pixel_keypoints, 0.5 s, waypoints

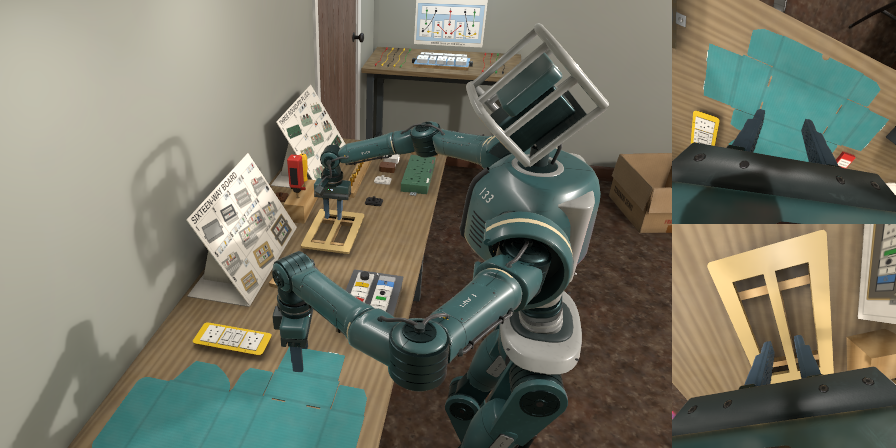R -8 -29 1878, 2 84 53, -97 -11 21, 30. L -72 262 1161, 3 84 54, -10 54 -84, 53. Base. Camera 1047, -2 -85 -53

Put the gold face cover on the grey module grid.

R496455515505503515490501515 L460625500461711502466676498 B500500500
